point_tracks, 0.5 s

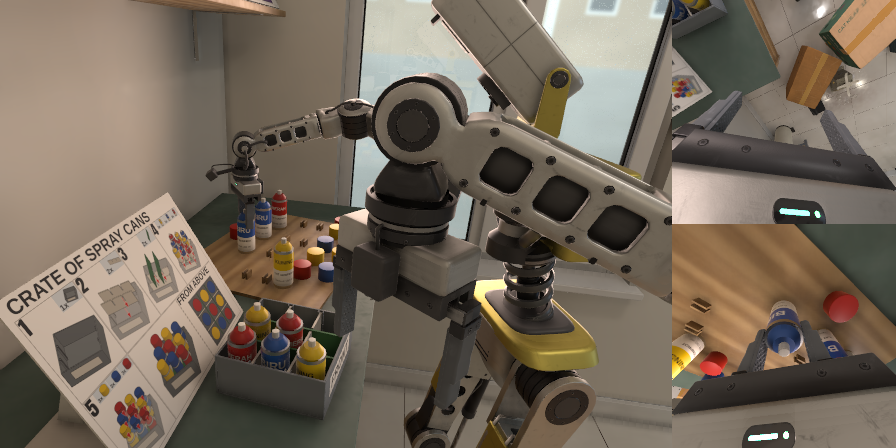R -244 -8 1209, -6 92 38, -49 -36 79, 46. L 49 116 402, -6 92 38, 68 32 -66, 110. Base. Camera 566, 6 -92 -38
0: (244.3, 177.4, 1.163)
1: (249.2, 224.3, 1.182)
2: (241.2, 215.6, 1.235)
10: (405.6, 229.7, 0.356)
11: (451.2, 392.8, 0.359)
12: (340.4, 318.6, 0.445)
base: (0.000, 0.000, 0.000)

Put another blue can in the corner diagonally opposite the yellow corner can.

0: (244.6, 166.3, 1.137)
1: (248.9, 213.7, 1.162)
2: (242.2, 206.9, 1.205)
10: (405.2, 229.8, 0.356)
11: (450.8, 392.7, 0.359)
12: (340.1, 318.6, 0.445)
